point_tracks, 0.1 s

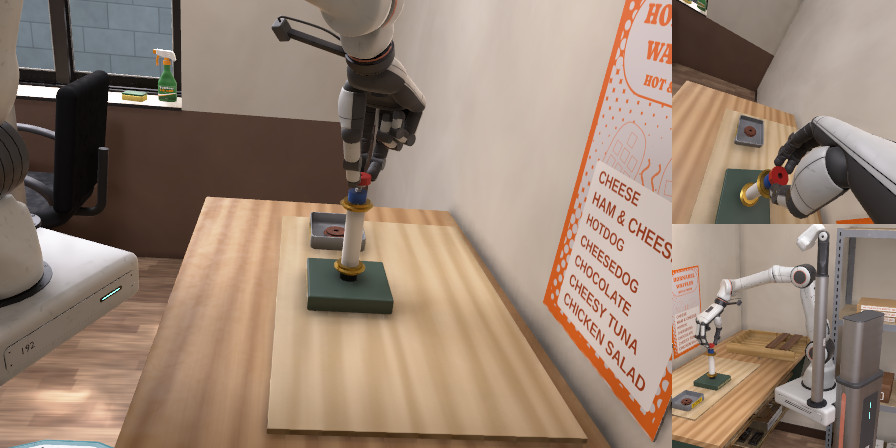R 38 -85 897, -11 91 39, 41 -32 85, 28, tips 21 42 177, 34 92 178, 8 90 178, -14 60 80, -31 59 72. Camera 1321, 9 -92 -39
0: (369.4, 92.9, 0.850)
1: (353.5, 172.8, 0.877)
2: (364.9, 165.6, 0.918)
3: (0.021, 0.042, 0.177)
4: (0.034, 0.092, 0.178)
5: (0.008, 0.090, 0.178)
6: (-0.014, 0.060, 0.080)
7: (-0.031, 0.059, 0.072)

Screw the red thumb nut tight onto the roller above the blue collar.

0: (368.8, 94.9, 0.852)
1: (355.0, 173.3, 0.886)
2: (363.3, 168.4, 0.913)
3: (0.023, 0.058, 0.172)
4: (0.032, 0.082, 0.176)
5: (0.008, 0.083, 0.176)
6: (-0.015, 0.060, 0.080)
